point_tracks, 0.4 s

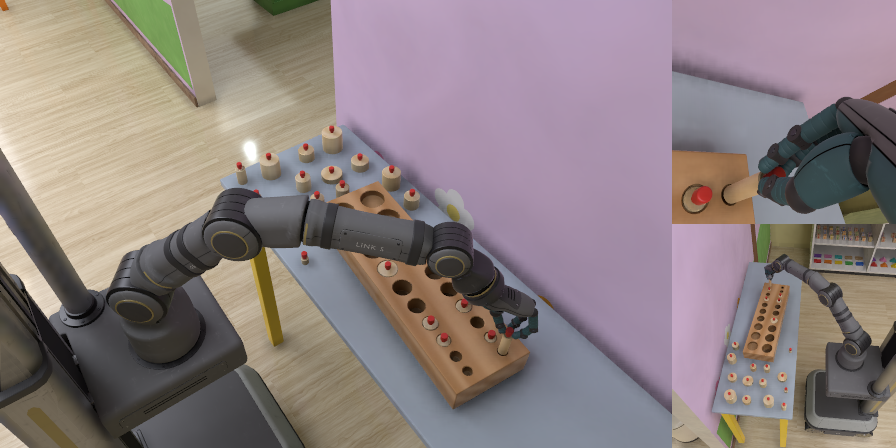R 284 172 927, 8 70 71, 97 11 -22, 4, tips 12 30 104, 21 43 105, 5 50 106. Base. Camera 939, -4 -68 -74
0: (519.4, 281.9, 0.842)
1: (500.8, 326.8, 0.930)
2: (516.0, 329.0, 0.924)
3: (0.012, 0.030, 0.104)
4: (0.021, 0.043, 0.105)
5: (0.005, 0.050, 0.106)
base: (0.000, 0.000, 0.000)

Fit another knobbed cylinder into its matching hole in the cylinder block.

0: (514.8, 294.5, 0.867)
1: (498.7, 337.3, 0.954)
2: (511.0, 339.2, 0.949)
3: (0.012, 0.035, 0.103)
4: (0.020, 0.041, 0.105)
5: (0.006, 0.047, 0.104)
